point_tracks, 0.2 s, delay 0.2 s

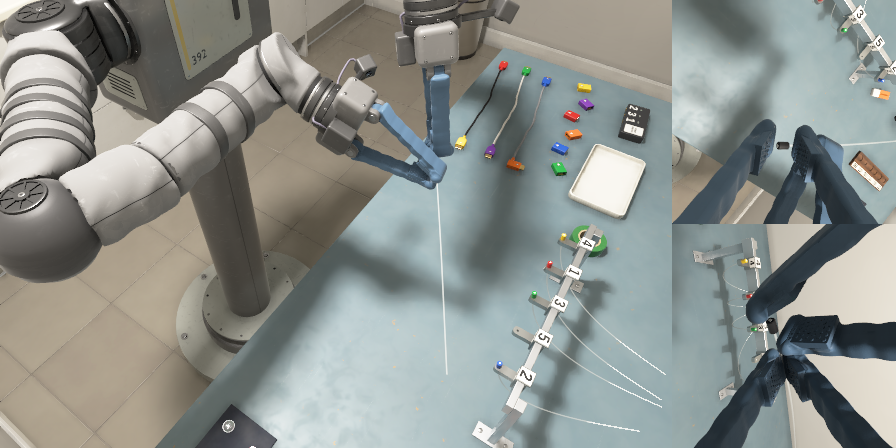R 131 -67 655, 85 53 5, 34 -45 -83, 0. L 142 -113 673, 17 83 53, -3 54 -84, 16. Camera 750, 0 -63 -78
0: (356.9, 124.8, 0.648)
1: (428.5, 177.0, 0.663)
2: (435.9, 169.0, 0.647)
10: (432.5, 53.3, 0.610)
11: (439.7, 146.9, 0.658)
12: (435.8, 136.5, 0.689)

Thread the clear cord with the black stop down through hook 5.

0: (357.6, 124.1, 0.648)
1: (429.3, 176.4, 0.663)
2: (436.8, 168.4, 0.646)
10: (432.0, 39.6, 0.605)
11: (439.7, 135.0, 0.652)
12: (436.1, 125.0, 0.683)
